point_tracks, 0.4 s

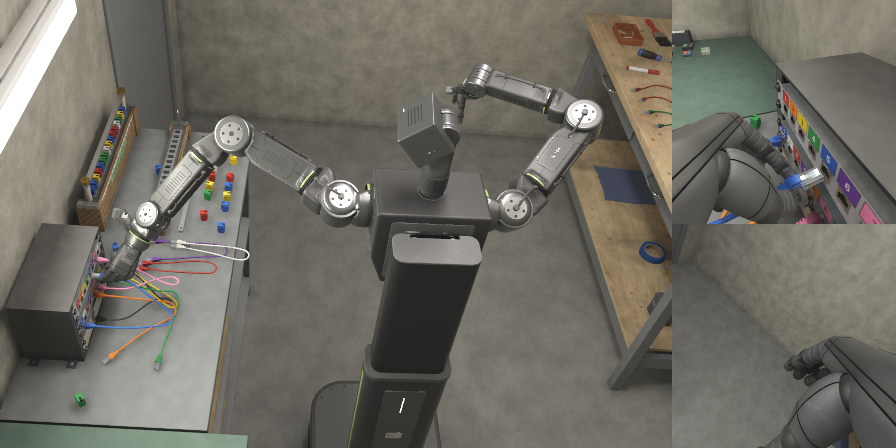R 363 -337 2106, -8 70 71, -2 -71 70, 81, tips 13 -10 103, 18 89 104, 3 90 105, -11 90 102, -24 88 86. L -592 132 1803, -69 49 54, 2 -73 68, 3, tips 15 -27 104, 14 -48 106, 5 -38 53, -8 -36 47, -19 -35 42. Base. Camera 1588, 8 -70 -71
0: (465.6, 75.4, 2.020)
1: (459.5, 119.9, 2.070)
2: (454.7, 99.5, 2.141)
3: (0.013, -0.010, 0.103)
4: (0.018, 0.089, 0.104)
5: (0.003, 0.090, 0.105)
6: (-0.011, 0.090, 0.102)
7: (-0.024, 0.088, 0.086)
10: (127.6, 253.2, 1.738)
11: (103.9, 271.5, 1.811)
12: (101.6, 278.6, 1.795)
13: (0.015, -0.027, 0.104)
14: (0.014, -0.048, 0.106)
15: (0.005, -0.038, 0.053)
16: (-0.008, -0.036, 0.047)
17: (-0.019, -0.035, 0.042)
base: (0.000, 0.000, 0.000)

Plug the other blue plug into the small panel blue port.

0: (465.6, 75.4, 2.020)
1: (459.6, 119.9, 2.070)
2: (454.8, 99.5, 2.141)
10: (124.5, 254.0, 1.736)
11: (101.3, 272.0, 1.810)
12: (99.0, 278.1, 1.796)
13: (0.015, -0.039, 0.100)
14: (0.016, -0.036, 0.100)
17: (-0.018, -0.035, 0.042)
